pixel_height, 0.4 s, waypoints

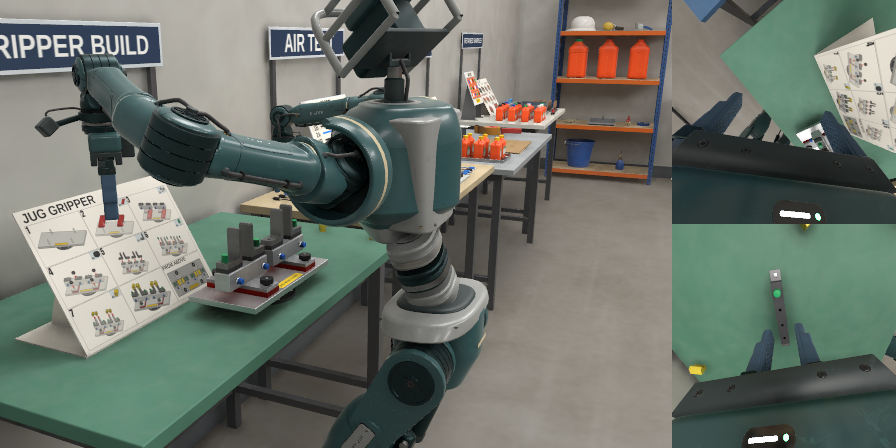R -151 420 1879, -1 100 -2, 94 0 -33, 30. L -373 262 1062, 0 100 0, -34 0 94, 110. Base. Camera 578, 0 27 96, 100 0 0

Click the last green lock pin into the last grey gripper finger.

R282208092500511500500 L109203316 B500500500
